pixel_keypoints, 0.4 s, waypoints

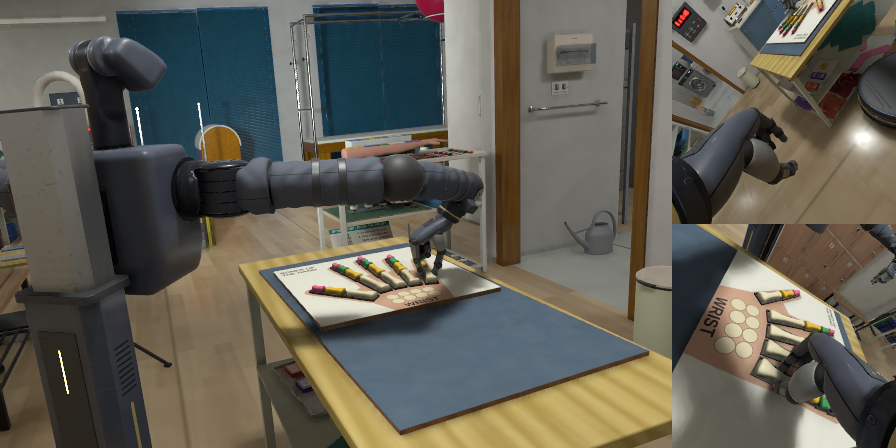R 221 113 1301, 7 97 22, -100 7 2, 6, tips 15 31 124, 16 58 126, 7 45 63, -10 42 56, -22 42 51. L -677 -25 1666, 8 97 23, -100 7 6, 20, tips 15 -23 125, 15 -71 126, 7 -44 74, -10 -41 66, -21 -39 60. Base. Camera 463, -8 -97 -23

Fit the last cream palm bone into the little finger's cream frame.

R588491498597563498583565498t500492500i499511500m500500502r500499502l501499501 L275429500278487500287486500t500500500i499499500m500500500r500499499l500500500 B500500499
